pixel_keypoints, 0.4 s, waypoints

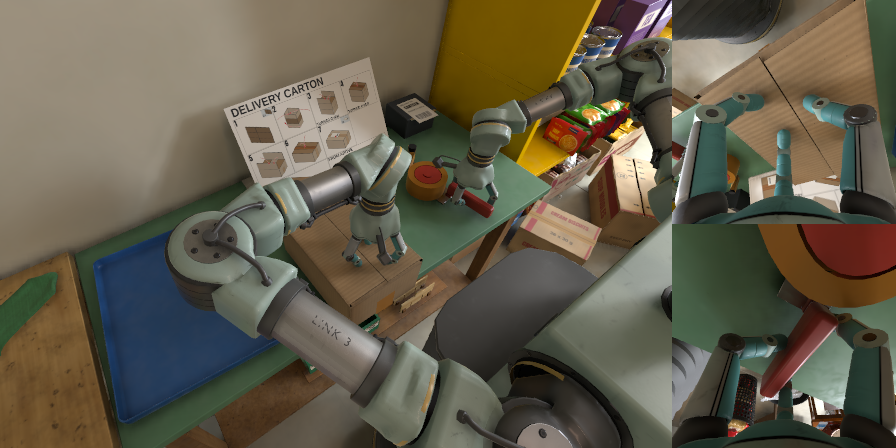R 339 -58 955, 1 62 78, 77 -51 39, 58, tips 0 -3 138, 42 28 147, -48 31 147. L 72 59 727, 2 63 78, -81 47 -35, 51, tips 0 33 146, 29 -17 146, -29 -16 146. Base. Camera 733, -2 -63 -78

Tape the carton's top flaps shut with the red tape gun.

R637416501617475504631458498t500510497i489489499m508488500 L537488507523553510543535502t500494498i491505498m507505497 B500500500
